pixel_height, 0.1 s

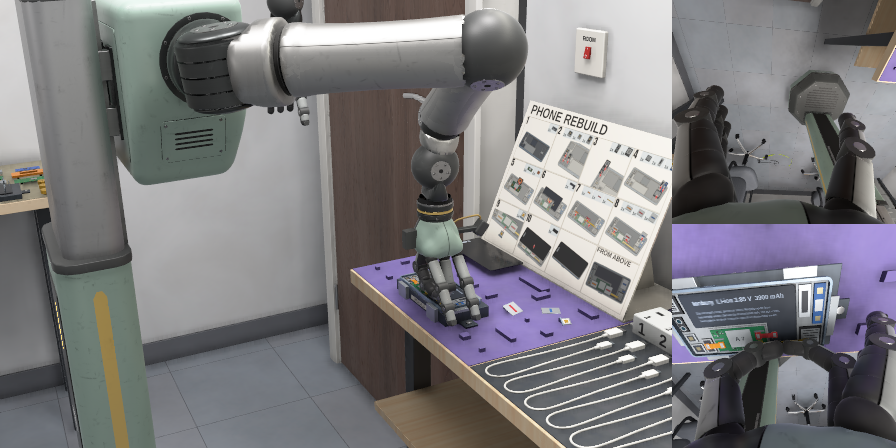R 141 604 1286, -1 100 -1, 39 -1 -92, 0, tips 0 -9 129, 23 92 137, 0 5 131, -23 95 136. L -112 377 1776, 0 100 0, 40 0 -92, 126, tips 0 76 145, 23 -74 147, 0 -74 147, -23 -74 147. Base. Camera 632, -2 34 94, 100 4 0

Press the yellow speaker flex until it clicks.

R434299023500500500500t500502499i500499501m500497498r500496502 L291111255 B500500500
